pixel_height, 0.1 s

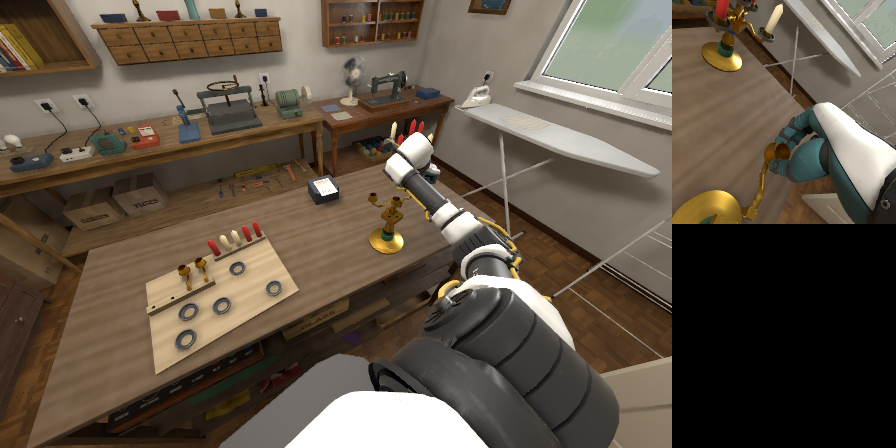R 283 486 650, 2 100 5, 74 -4 67, 19, tips 16 29 126, 21 65 128, 4 62 127, -10 40 66, -21 39 60. Base. Head -37 46. Camera 696, 0 72 69, 100 0 0

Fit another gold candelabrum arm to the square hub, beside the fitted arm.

R412189206501501501485t501525492i499487497m501490496r500500499l501499499 B500500500 E500500
